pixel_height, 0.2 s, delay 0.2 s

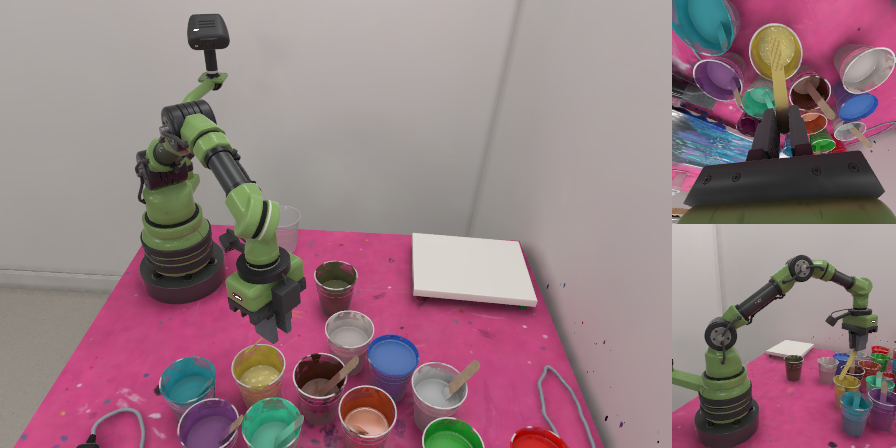R -79 518 477, 6 100 -5, 65 0 76, 15. Camera 728, 1 58 81, 100 -2 0

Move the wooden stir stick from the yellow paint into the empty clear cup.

R275262259497504498495
